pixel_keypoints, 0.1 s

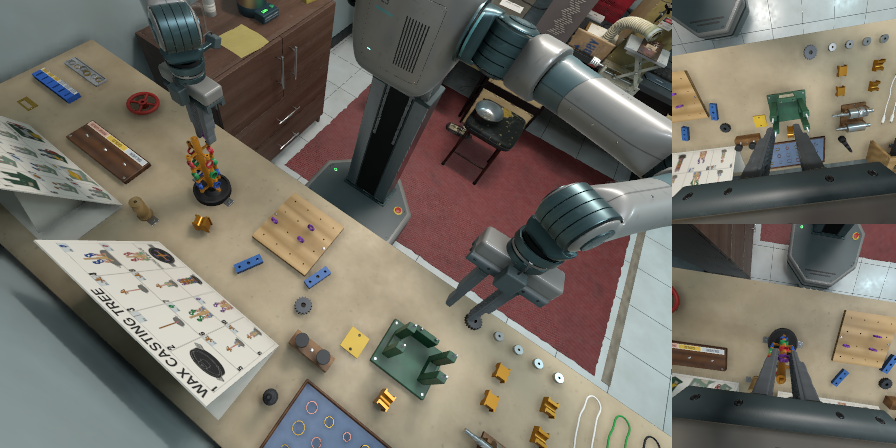R -314 -215 793, -14 48 86, 81 56 -18, 21. L 236 152 608, -27 62 74, 81 56 -18, 35. Base. Camera 1696, 12 -46 -88

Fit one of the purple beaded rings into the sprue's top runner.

R359305501362357503378374499 L667571500 B500500500
